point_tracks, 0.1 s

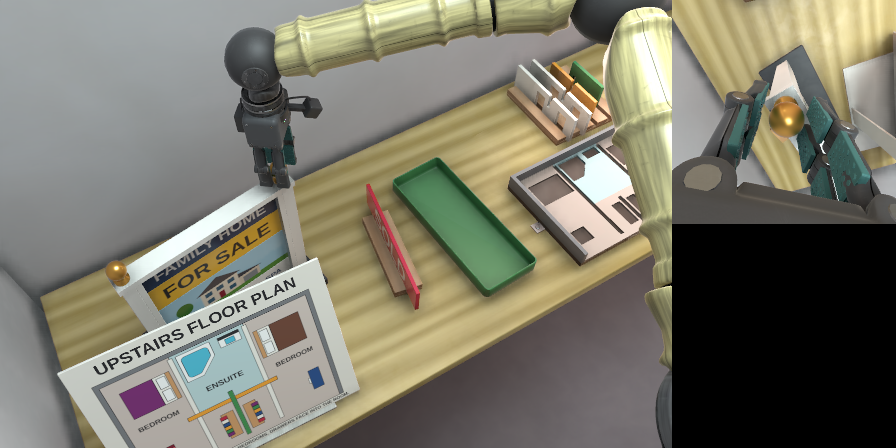R -99 -97 1081, 6 58 81, -17 81 -57, 41. Base. Camera 1144, -6 -58 -81
0: (266.1, 114.9, 0.984)
1: (280.5, 152.4, 1.098)
2: (272.6, 179.6, 1.063)
base: (0.000, 0.000, 0.000)

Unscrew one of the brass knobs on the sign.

0: (265.6, 115.2, 0.983)
1: (286.9, 154.0, 1.095)
2: (266.0, 177.9, 1.066)
